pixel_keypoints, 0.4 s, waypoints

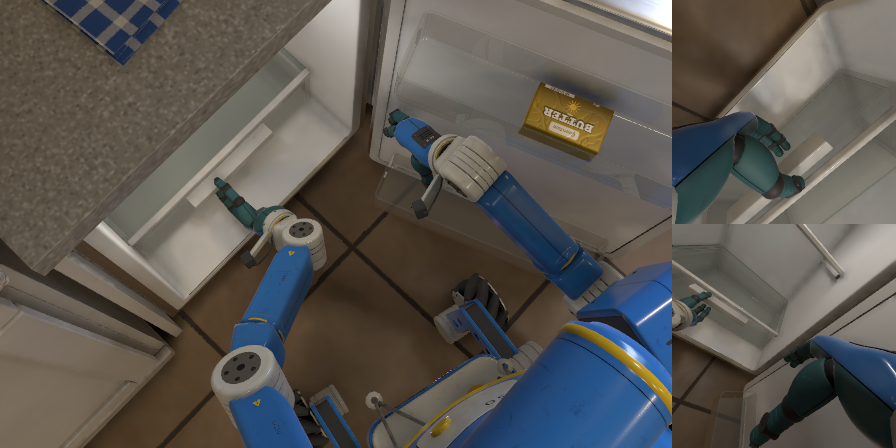R 122 -110 1392, 0 23 97, -54 -82 19, 96, tips 15 -12 123, 21 106 124, 4 106 125. L -210 -66 1557, -72 -68 10, 5 -19 -98, 42, tips 15 -18 124, 21 -75 126, 4 -76 125. Camera 1687, 0 -23 -97

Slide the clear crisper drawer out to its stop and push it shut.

R579363500 L427505501379433507382442496t500492500i500511500m500509500
